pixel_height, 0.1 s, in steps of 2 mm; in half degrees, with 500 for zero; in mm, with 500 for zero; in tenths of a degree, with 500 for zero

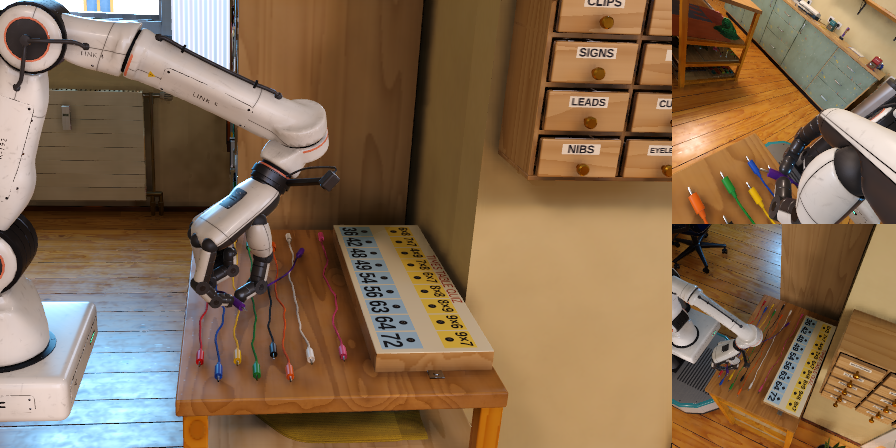R -132 565 1131, 4 100 -6, -84 0 -54, 0, tips 25 54 154, 28 79 156, 9 64 89, -14 61 80, -31 59 72. Base. Camera 1438, 2 35 94, 100 -5 0

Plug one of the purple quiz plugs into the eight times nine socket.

R253295443506469505500t502513494i501488493m500500500r500500500l501501500
